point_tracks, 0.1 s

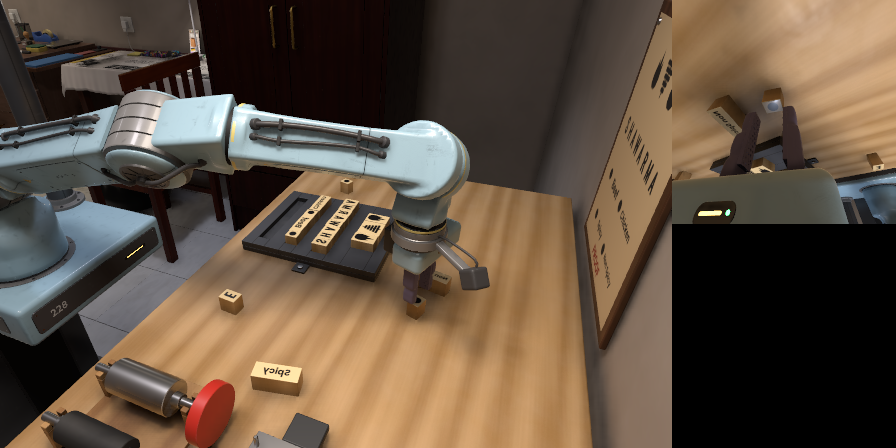R 105 93 598, 1 84 54, -68 40 -62, 28. Base. Camera 449, -1 -84 -54
0: (419.5, 216.6, 0.533)
1: (421.2, 282.3, 0.612)
2: (401.4, 299.7, 0.583)
base: (0.000, 0.000, 0.000)

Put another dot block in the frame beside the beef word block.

0: (417.7, 226.6, 0.540)
1: (419.7, 290.4, 0.619)
2: (399.8, 307.8, 0.590)
